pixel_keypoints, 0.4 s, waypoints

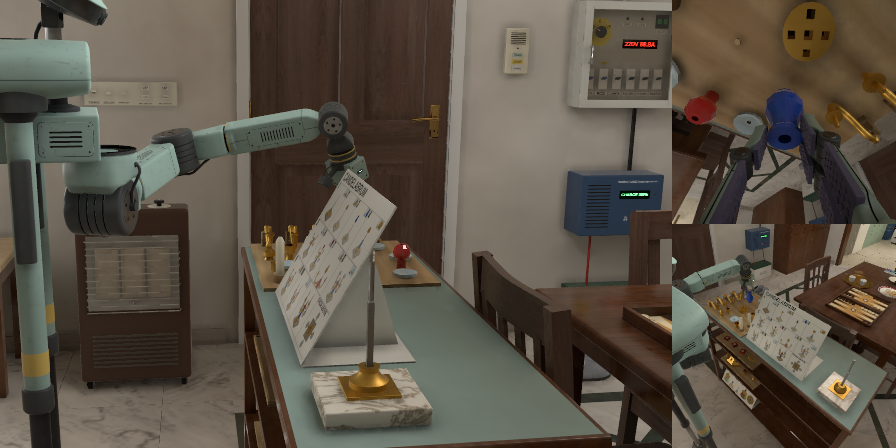R 56 -23 2008, 26 86 44, -68 -17 71, 34. Base. Camera 515, 2 -98 -21

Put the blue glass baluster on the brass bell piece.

R480355434501430434489425434 B500500500
